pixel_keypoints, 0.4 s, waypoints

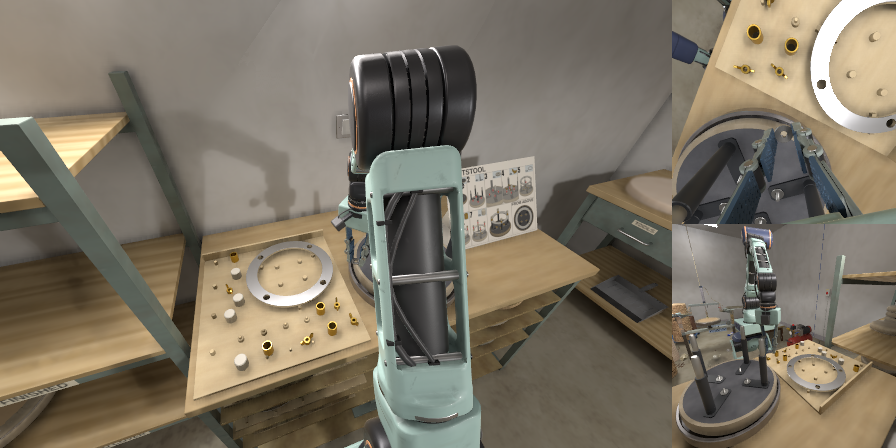R 59 95 747, -1 79 61, -88 -30 37, 24. Base. Camera 680, 0 -79 -61

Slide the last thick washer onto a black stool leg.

R565487537561539536555534531 B500500500
